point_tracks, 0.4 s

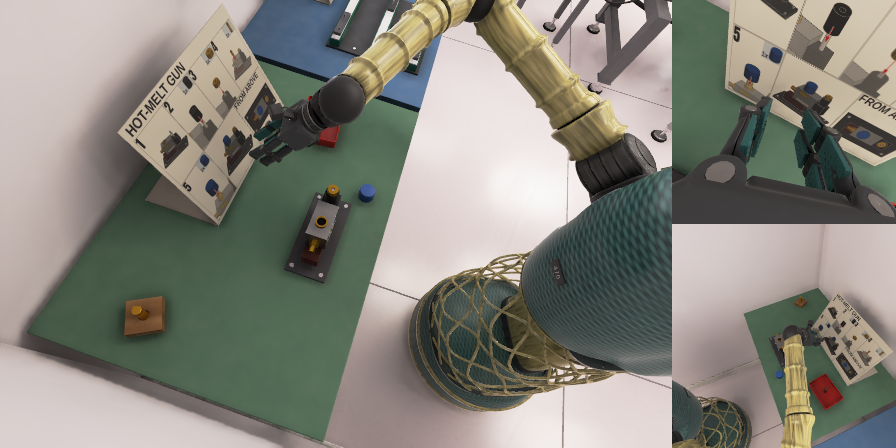R -161 -174 840, -74 25 62, 9 -88 47, 42. Camera 825, 12 -45 -88
0: (300.3, 123.9, 0.766)
1: (261.3, 156.9, 0.826)
2: (266.2, 135.5, 0.855)

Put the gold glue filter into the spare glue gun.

0: (271.9, 153.2, 0.727)
1: (233.3, 188.6, 0.782)
2: (236.7, 164.7, 0.810)
